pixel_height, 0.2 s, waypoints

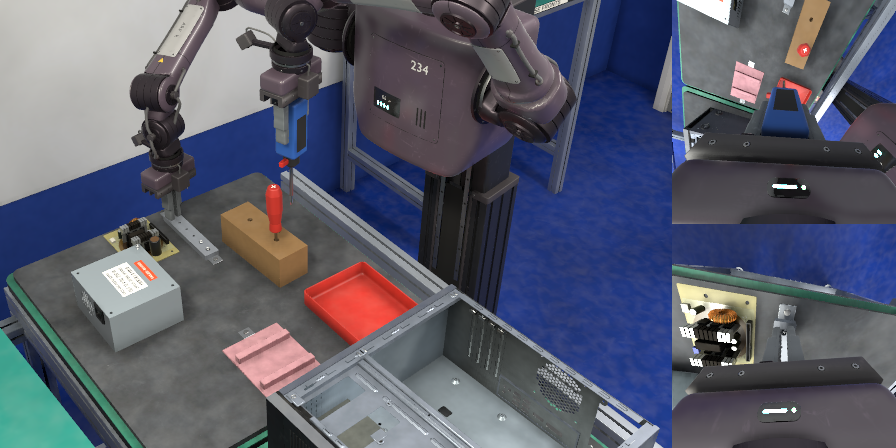R -324 1159 1548, 0 100 0, 60 0 80, 8. L -60 816 1327, -1 100 -2, 56 2 83, 42. Base. Camera 1183, 1 61 79, 100 -2 0

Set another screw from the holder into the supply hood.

R167203055500500500492 L291128368500500500490 B500500500
